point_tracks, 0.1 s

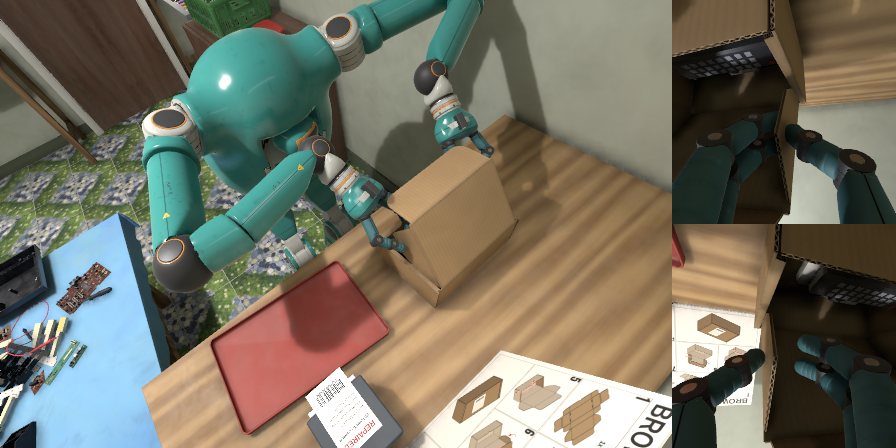R 137 24 650, 74 66 10, 55 -69 46, 27, tips 0 -26 145, 12 20 147, -12 17 146. L 304 -103 704, 43 90 -2, 90 -43 3, 0, tips 0 8 144, 12 -8 147, -12 -4 145. Base. Camera 1523, -16 -56 -81
0: (359.5, 194.4, 0.638)
1: (398.7, 243.9, 0.639)
2: (409.7, 226.9, 0.661)
3: (0.000, -0.026, 0.145)
4: (0.012, 0.020, 0.147)
5: (-0.012, 0.017, 0.146)
10: (452.8, 124.4, 0.707)
11: (481.3, 172.8, 0.705)
12: (473.0, 176.8, 0.704)
13: (0.000, 0.008, 0.144)
14: (0.012, -0.008, 0.147)
15: (-0.012, -0.004, 0.145)
base: (0.000, 0.000, 0.000)

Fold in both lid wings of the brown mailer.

0: (359.7, 194.7, 0.638)
1: (394.8, 250.4, 0.631)
2: (413.4, 221.6, 0.668)
3: (0.000, -0.042, 0.145)
4: (0.012, 0.034, 0.147)
5: (-0.012, 0.034, 0.147)
10: (453.2, 125.4, 0.707)
11: (481.4, 173.9, 0.706)
12: (473.1, 177.9, 0.706)
13: (0.000, -0.013, 0.133)
14: (0.012, 0.016, 0.132)
15: (-0.012, 0.008, 0.140)
